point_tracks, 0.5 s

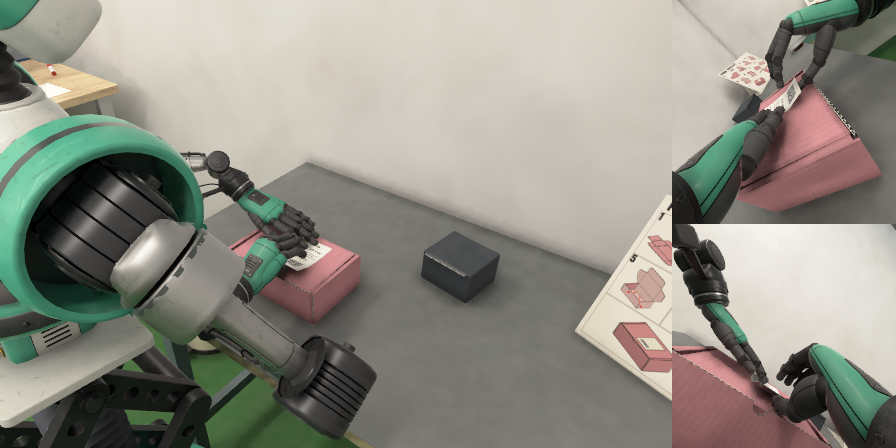R -99 66 1010, 50 8 86, 32 -94 -10, 22, tips 14 27 125, 21 64 126, 4 64 125, -13 65 121, -28 67 109. L -136 52 1143, 22 85 47, -84 -8 54, 30, tips 55 -104 74, 27 -143 97, 4 -154 101, -18 -144 98, -40 -123 85. Base. Camera 1510, 0 -83 -56
0: (246.2, 254.6, 0.906)
1: (282.0, 266.0, 1.012)
2: (288.6, 246.4, 1.008)
3: (0.014, 0.027, 0.125)
4: (0.021, 0.064, 0.126)
5: (0.004, 0.064, 0.125)
6: (-0.013, 0.065, 0.121)
7: (-0.028, 0.067, 0.109)
10: (259.0, 199.8, 1.086)
11: (266.3, 245.1, 1.156)
12: (283.3, 247.4, 1.130)
13: (0.055, -0.104, 0.074)
14: (0.027, -0.143, 0.097)
15: (0.004, -0.154, 0.101)
16: (-0.018, -0.144, 0.098)
17: (-0.040, -0.123, 0.085)
base: (0.000, 0.000, 0.000)

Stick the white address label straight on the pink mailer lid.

0: (241.9, 256.4, 0.898)
1: (278.6, 267.3, 1.004)
2: (285.0, 248.3, 1.000)
3: (0.014, 0.029, 0.125)
10: (260.7, 204.3, 1.092)
11: (267.1, 249.1, 1.160)
12: (279.3, 251.6, 1.142)
13: (0.056, -0.104, 0.074)
14: (0.026, -0.139, 0.101)
15: (0.003, -0.138, 0.116)
16: (-0.017, -0.141, 0.101)
